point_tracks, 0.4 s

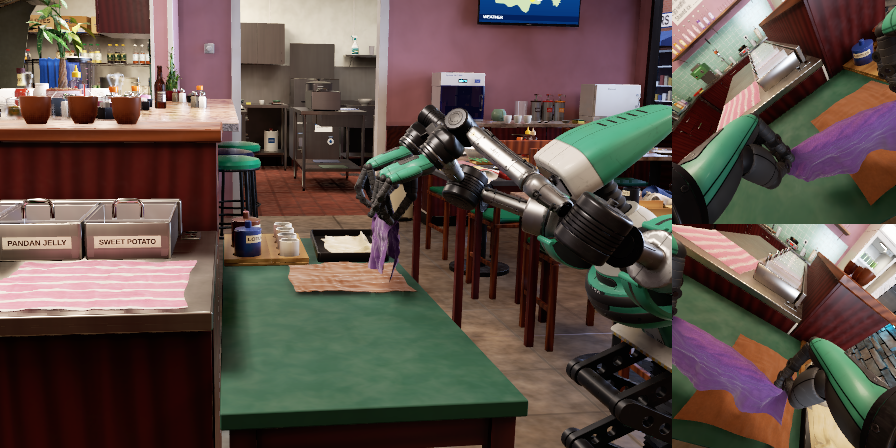R 91 -43 1688, -13 99 8, -99 -13 -7, 0, tips 11 50 116, 20 36 119, 4 64 123, -11 43 120, -27 86 110. L 104 -13 1505, -16 96 24, 99 14 9, 0, tips 12 -37 121, 20 -41 122, 4 -49 123, -12 -47 122, -28 -88 109. Base. Camera 432, 2 -98 -18
0: (384.0, 148.4, 1.679)
1: (381.0, 203.7, 1.689)
2: (372.0, 202.5, 1.687)
3: (0.011, 0.050, 0.116)
4: (0.020, 0.036, 0.119)
5: (0.004, 0.064, 0.123)
6: (-0.011, 0.043, 0.120)
7: (-0.027, 0.086, 0.110)
10: (399.5, 155.8, 1.476)
11: (393.3, 216.8, 1.506)
12: (383.2, 215.3, 1.504)
13: (0.012, -0.037, 0.121)
14: (0.020, -0.041, 0.122)
15: (0.004, -0.049, 0.123)
16: (-0.012, -0.047, 0.122)
17: (-0.028, -0.088, 0.109)
base: (0.000, 0.000, 0.000)

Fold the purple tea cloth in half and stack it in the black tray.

0: (392.1, 145.9, 1.734)
1: (387.8, 199.4, 1.744)
2: (379.1, 198.0, 1.743)
3: (0.018, 0.058, 0.113)
4: (0.019, 0.029, 0.115)
5: (0.004, 0.064, 0.122)
10: (406.9, 153.0, 1.531)
11: (399.4, 211.8, 1.561)
12: (389.7, 210.1, 1.559)
13: (0.018, -0.060, 0.110)
14: (0.018, -0.029, 0.115)
15: (0.004, -0.043, 0.120)
16: (-0.012, -0.048, 0.122)
17: (-0.027, -0.089, 0.110)
